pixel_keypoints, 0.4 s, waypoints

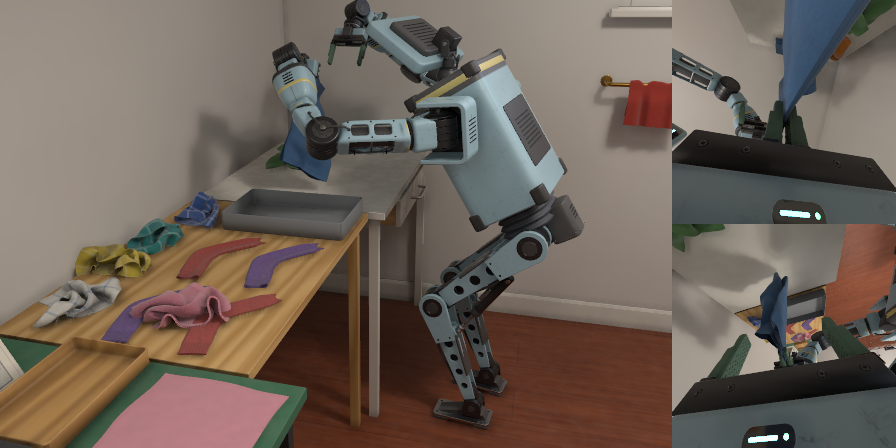R 30 -572 2343, -22 94 -25, 92 12 -36, 100. L -79 -482 2193, 32 9 94, -94 -11 33, 6. Base. Camera 1489, -2 -93 -36

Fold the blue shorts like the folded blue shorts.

R515212500 L462264500473281499478281501 B500500500
